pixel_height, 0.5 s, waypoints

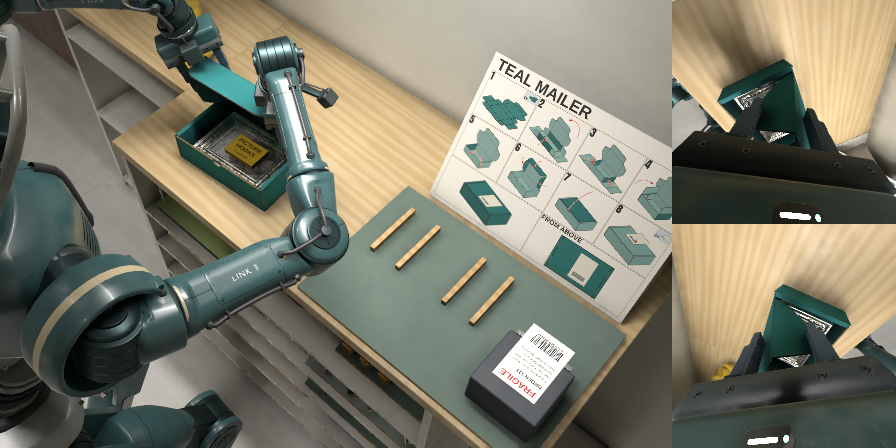R -104 968 922, 0 96 27, -10 27 -96, 58. L -254 968 1043, 26 96 5, 92 -27 28, 58. Base. Camera 1124, -1 81 58, 100 1 0

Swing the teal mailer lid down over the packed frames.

R277149113511496504499 L199100115498503488499 B500500500
